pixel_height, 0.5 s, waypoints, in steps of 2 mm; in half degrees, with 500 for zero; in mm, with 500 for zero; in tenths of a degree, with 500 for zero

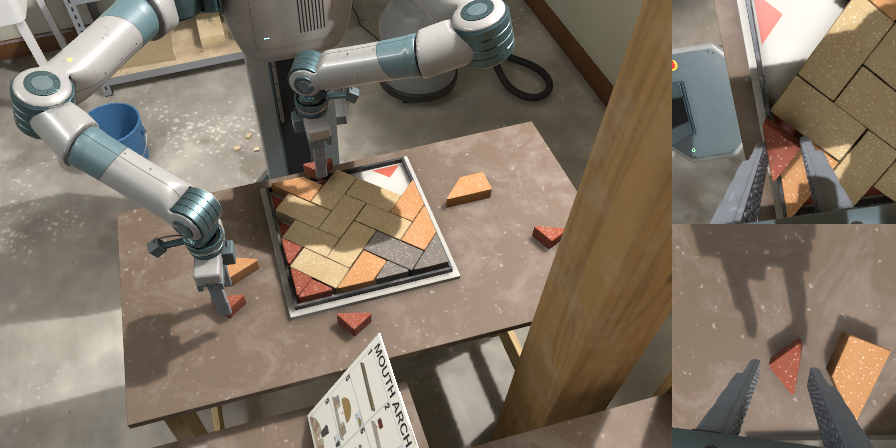R -287 1100 700, 0 100 0, -9 0 100, 55. L -102 1078 1027, 0 100 0, 23 0 -97, 38. Base. Camera 1980, -5 78 62, 100 6 0

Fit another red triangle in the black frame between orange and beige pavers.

R226300429500500500500 L320175438500499500490 B500500500
